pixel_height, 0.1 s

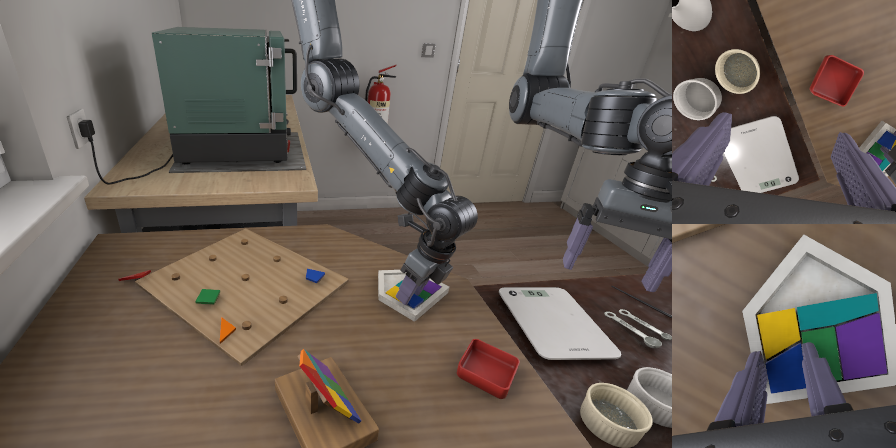R 175 518 651, -21 96 19, 70 1 72, 35. L 409 315 463, -7 100 -3, -92 -5 40, 94. Base. Camera 555, 2 48 88, 100 -4 0

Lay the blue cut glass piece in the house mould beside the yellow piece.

R409289043500500500495 B500500500
